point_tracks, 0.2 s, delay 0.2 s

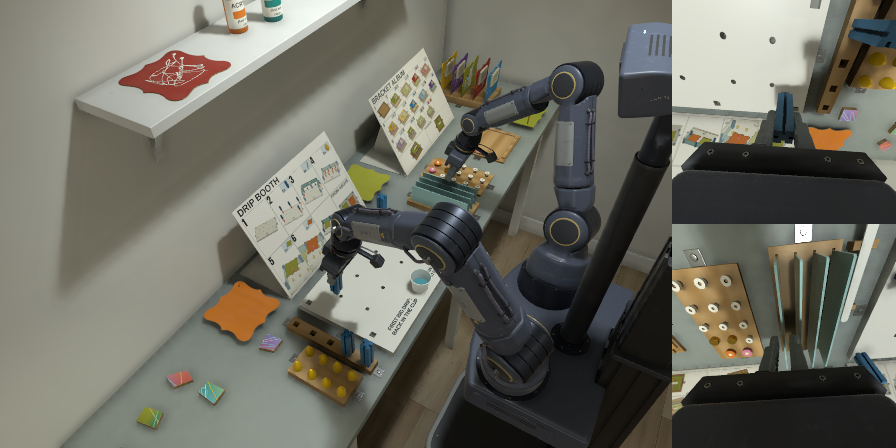R 362 -154 1596, -15 60 78, -55 61 -58, 14. L -2 132 1278, -16 61 78, -55 60 -58, 23. Base. Camera 1097, -6 -72 -69
0: (462.7, 146.9, 1.502)
1: (451.6, 171.3, 1.605)
2: (447.1, 177.2, 1.586)
10: (342.1, 248.2, 1.184)
11: (329.4, 280.8, 1.265)
12: (338.9, 269.5, 1.290)
base: (0.000, 0.000, 0.000)

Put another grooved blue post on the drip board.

0: (462.8, 146.9, 1.502)
1: (451.7, 171.3, 1.606)
2: (447.2, 177.2, 1.586)
10: (348.9, 217.8, 1.261)
11: (338.8, 247.6, 1.349)
12: (342.9, 242.9, 1.361)
